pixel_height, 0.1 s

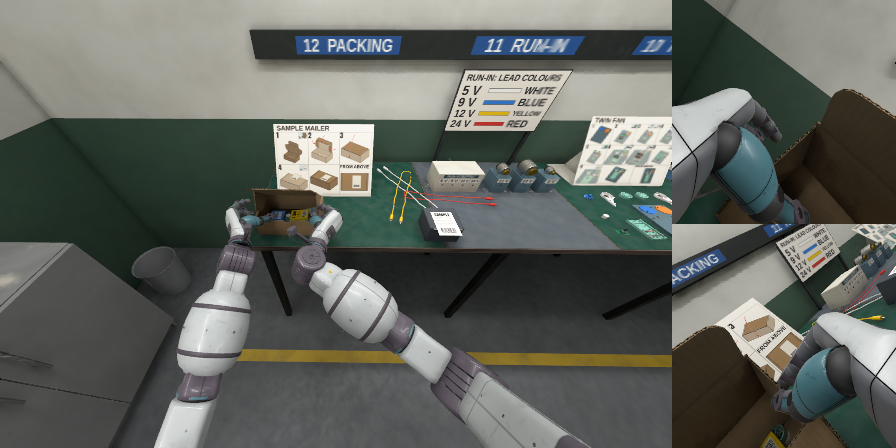R -62 537 590, -38 28 88, 89 -17 43, 0, tips 22 46 154, 24 68 156, 9 56 79. L -278 542 600, 40 30 86, 87 15 -46, 64, tips 21 0 153, 21 -115 154, 9 -54 92. Base. Head 0 46. Camera 647, 0 72 70, 100 0 0

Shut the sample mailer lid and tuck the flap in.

R317209107499498500500t502519494i504480493m500500500 L255209110t500500500i500500500m500500500 B500500500
